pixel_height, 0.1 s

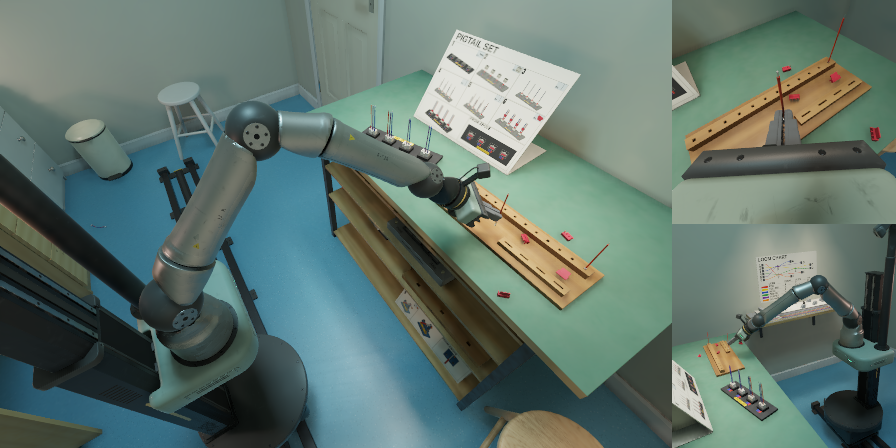R 339 606 505, 82 57 0, 0 0 -100, 2. Base. Camera 697, -6 77 64, 100 8 0

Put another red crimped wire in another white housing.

R472204090499500501498
